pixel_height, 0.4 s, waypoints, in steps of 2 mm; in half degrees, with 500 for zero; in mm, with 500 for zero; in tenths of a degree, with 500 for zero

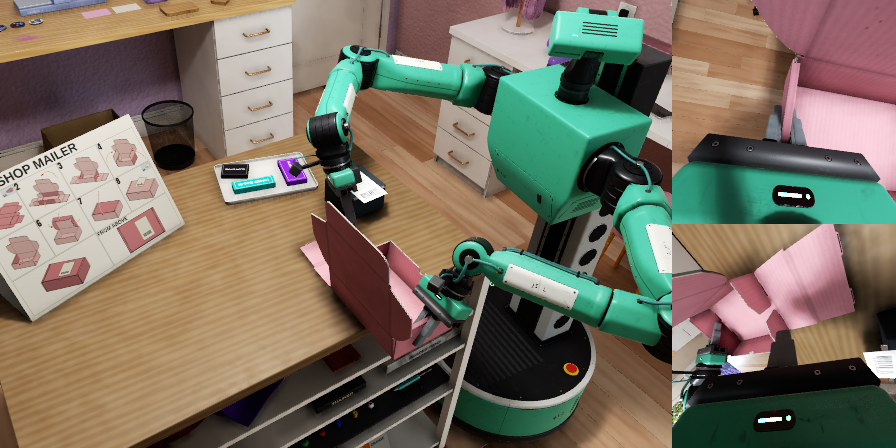R 62 876 1069, 28 90 -32, -18 38 91, 0. L 196 968 800, -47 83 -30, -56 -2 83, 9. Base. Camera 1864, 2 64 77, 100 -3 0

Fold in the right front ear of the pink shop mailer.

R325208476486501495500 L416338448509500506497 B500500500
